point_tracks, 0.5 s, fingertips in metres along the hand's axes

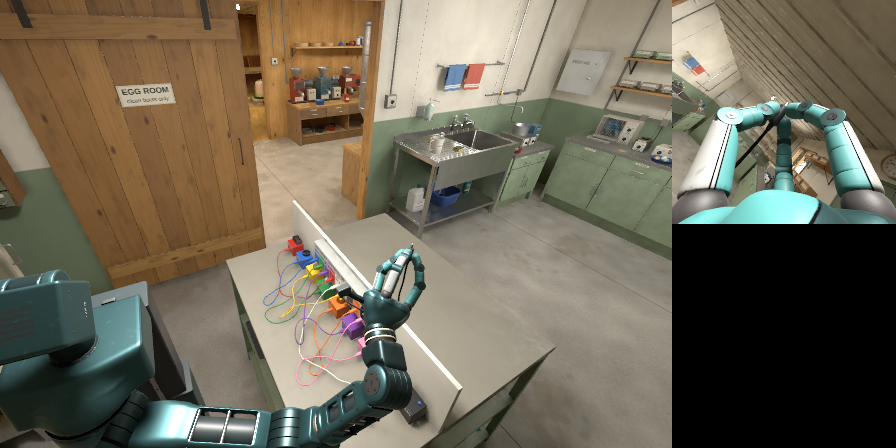R 147 68 631, 44 -86 24, 59 8 -80, 10, tips 0 -14 152, 9 5 151, -13 7 152. Base. Camera 1943, 3 -83 -56
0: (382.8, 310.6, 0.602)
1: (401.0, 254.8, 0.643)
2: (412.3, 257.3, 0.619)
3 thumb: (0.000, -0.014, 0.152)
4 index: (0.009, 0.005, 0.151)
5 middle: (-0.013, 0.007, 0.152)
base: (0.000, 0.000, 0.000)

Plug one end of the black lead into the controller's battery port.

0: (382.1, 312.8, 0.605)
1: (402.0, 257.5, 0.641)
2: (409.6, 259.1, 0.625)
3 thumb: (0.000, -0.012, 0.151)
4 index: (0.009, 0.006, 0.151)
5 middle: (-0.010, 0.003, 0.150)
